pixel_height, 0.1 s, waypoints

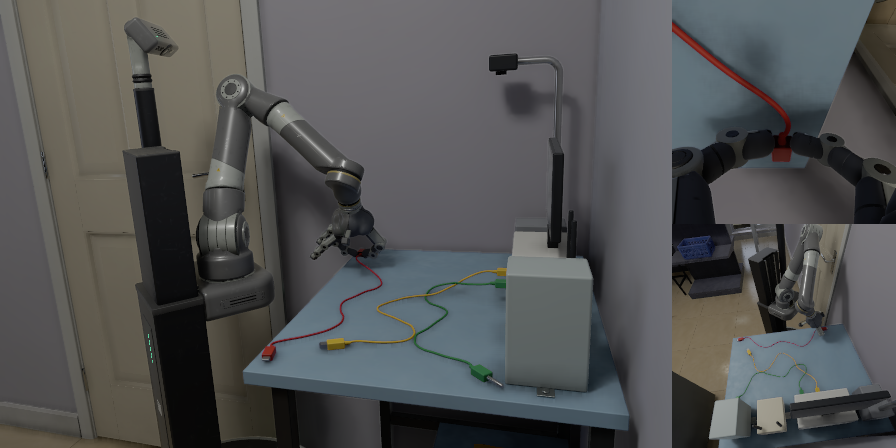R 38 471 1524, 11 89 44, -95 -4 32, 13, tips 0 -21 158, 30 126 156, 0 16 160, -30 126 155. Camera 505, -1 24 97, 100 6 0

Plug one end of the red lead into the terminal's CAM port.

R371248055500522500487t500507496i500500500m500490494r500500501
